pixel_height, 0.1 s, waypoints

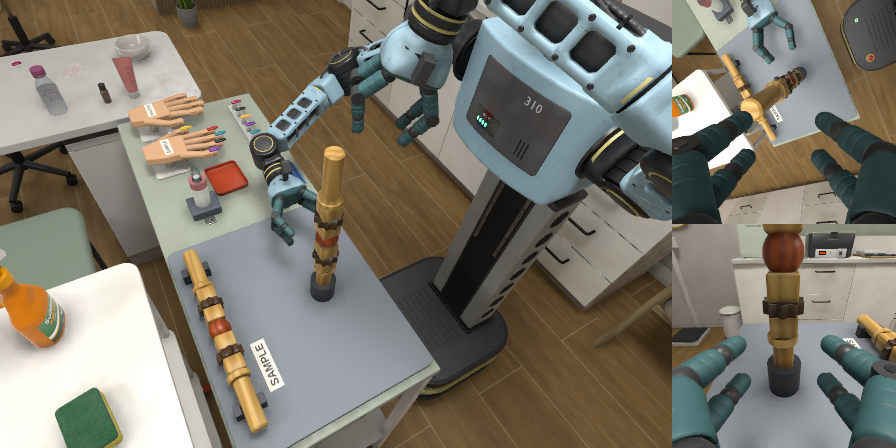R -15 690 540, 46 17 -87, -88 0 -47, 60, tips 19 -38 131, 19 38 131, -19 38 131, -19 -38 131. L 87 346 461, -26 97 1, 97 26 -1, 50, tips 19 33 131, 19 -33 131, -19 -33 131, -19 33 131. Base. Camera 825, 5 78 63, 100 -7 0

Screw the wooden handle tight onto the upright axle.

done
